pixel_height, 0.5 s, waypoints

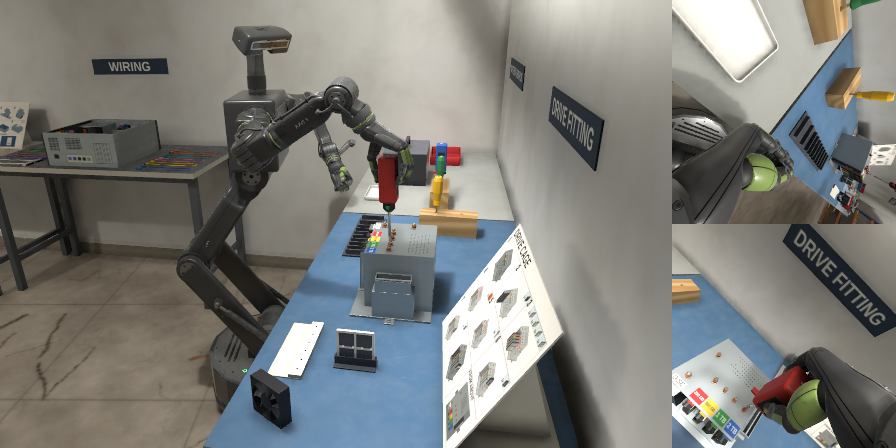R 116 338 1143, 2 100 0, 100 -2 -1, 34, tips 24 21 125, 18 71 125, 3 68 125, -13 63 122, -28 65 109. L 16 565 1872, -6 -4 -100, -53 -84 7, 0, tips 15 -44 124, 21 -54 126, 4 -51 125, -13 -51 121, -28 -53 109. Base. Camera 676, -1 37 93, 100 3 0

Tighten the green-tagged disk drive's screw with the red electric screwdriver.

R389178335500500500486t492540485i501474491m502486494r501496499l500500500 L343181111t500496499i500503499m500501500r500500500l500500500 B500500500
